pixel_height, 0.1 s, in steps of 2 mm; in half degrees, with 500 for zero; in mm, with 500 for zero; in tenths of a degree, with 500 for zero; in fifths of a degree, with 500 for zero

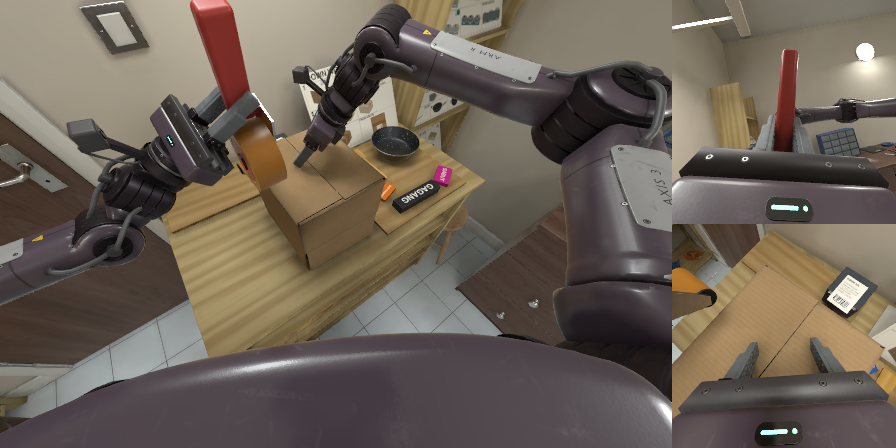R -79 359 459, -56 82 12, 20 0 98, 74. L -122 149 302, 79 -48 38, 56 30 -77, 22. Base. Head -6 56. Camera 1423, 0 83 56, 100 0 0

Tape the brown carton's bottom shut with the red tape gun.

R304152528500500499501 L273102637499500499478 B500500500 E499500
